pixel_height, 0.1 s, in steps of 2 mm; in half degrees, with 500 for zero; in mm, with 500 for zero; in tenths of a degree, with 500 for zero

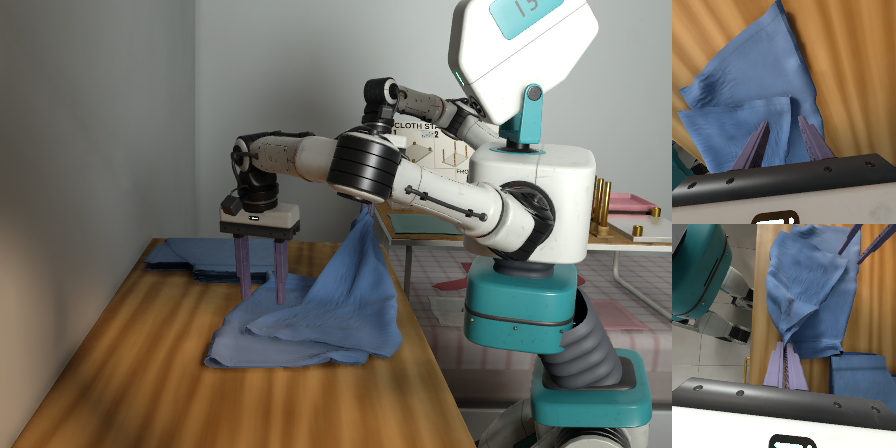R 79 343 1672, -8 94 -34, -100 -7 5, 4. L -111 435 1373, 5 99 17, -96 0 29, 54. Base. Camera 1288, 1 22 98, 100 -4 0

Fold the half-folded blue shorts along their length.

R366210473500500500496 L262299421 B500500500
